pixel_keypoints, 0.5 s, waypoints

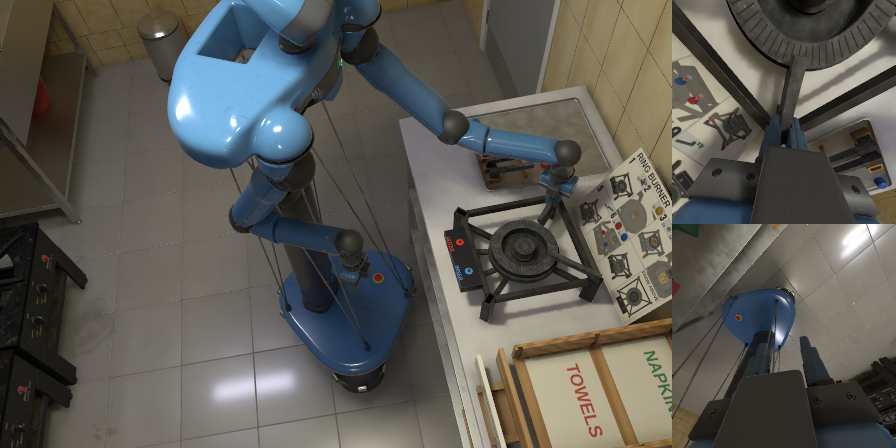R 62 172 1809, 12 54 83, -37 80 -47, 44. L 654 -72 1850, 12 54 84, -80 -44 40, 13. Base. Camera 1716, -12 -54 -83

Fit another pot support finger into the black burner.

R516556500 L721429501707459502721469499 B500500500
